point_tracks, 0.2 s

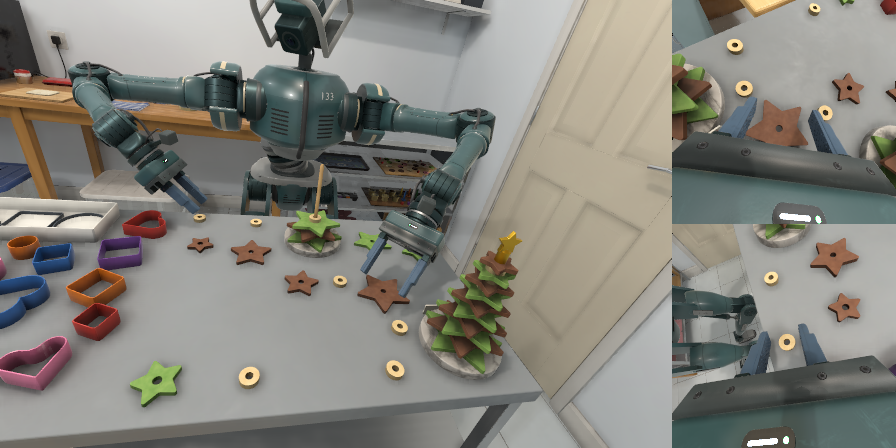R -320 -49 711, 60 69 41, 1 50 -86, 40. L 90 101 571, -56 82 -16, -76 -42 50, 73. Base. Camera 1205, 15 -85 -50
0: (152.0, 161.6, 0.661)
1: (200.6, 196.1, 0.737)
2: (190.8, 207.7, 0.685)
10: (417.3, 224.5, 0.589)
11: (363.6, 265.1, 0.594)
12: (405.9, 290.8, 0.548)
base: (0.000, 0.000, 0.000)

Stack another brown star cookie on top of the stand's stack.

0: (152.0, 161.8, 0.661)
1: (200.6, 196.3, 0.736)
2: (190.8, 207.8, 0.685)
10: (417.1, 224.9, 0.590)
11: (363.5, 265.5, 0.594)
12: (405.8, 291.3, 0.548)
